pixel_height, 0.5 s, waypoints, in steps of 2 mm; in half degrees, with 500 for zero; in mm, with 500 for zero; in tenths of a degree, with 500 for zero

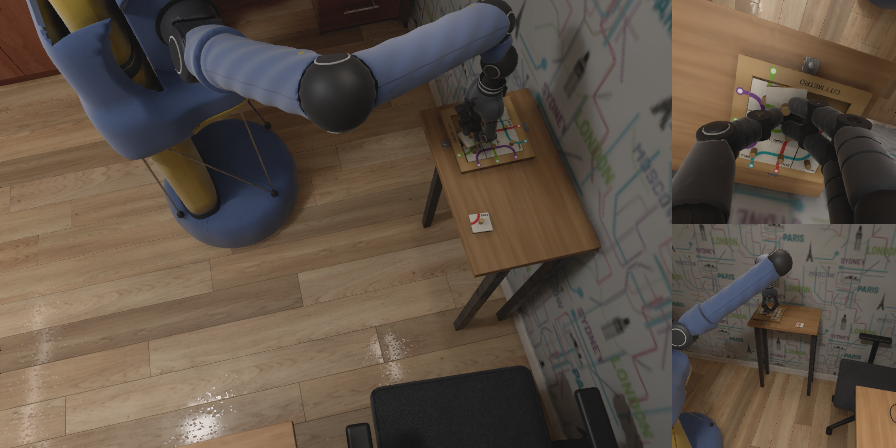R 303 1142 761, 0 100 0, -41 1 91, 1, tips 0 -12 176, 15 13 179, -15 8 177. Base. Camera 1994, -5 91 41, 100 5 0

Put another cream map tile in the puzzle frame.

R473126418500523500499t500505499i500494498m500501500 B500500500
